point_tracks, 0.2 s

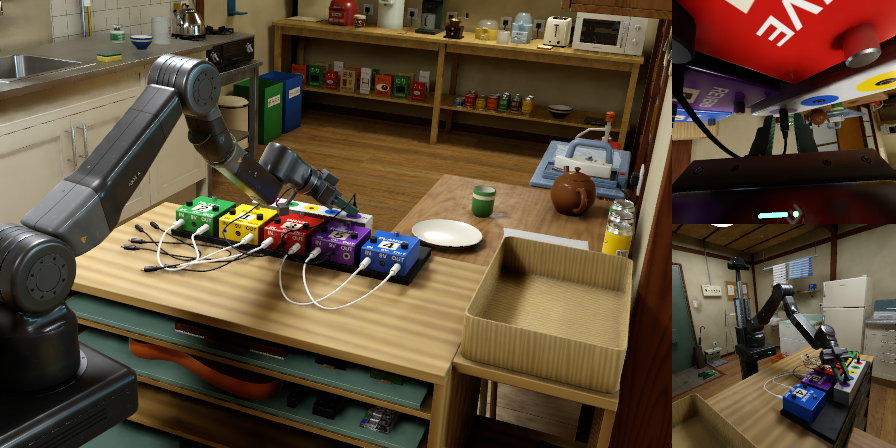R 33 -36 1789, 72 45 53, -40 -35 85, 25. Base. Camera 720, 5 -93 -37
0: (311.7, 183.6, 1.726)
1: (352.9, 211.0, 1.770)
2: (345.1, 204.6, 1.808)
base: (0.000, 0.000, 0.000)

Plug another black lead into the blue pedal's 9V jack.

0: (309.3, 181.8, 1.721)
1: (350.6, 209.4, 1.765)
2: (342.8, 203.1, 1.803)
